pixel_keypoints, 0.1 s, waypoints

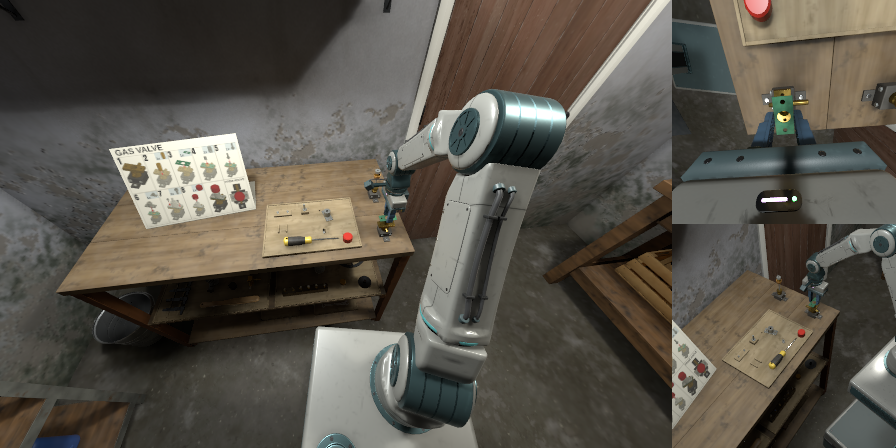R 188 -29 802, 0 65 76, -13 -76 64, 27. Camera 691, 0 -64 -77

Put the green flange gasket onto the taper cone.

R557455521551498523548486514
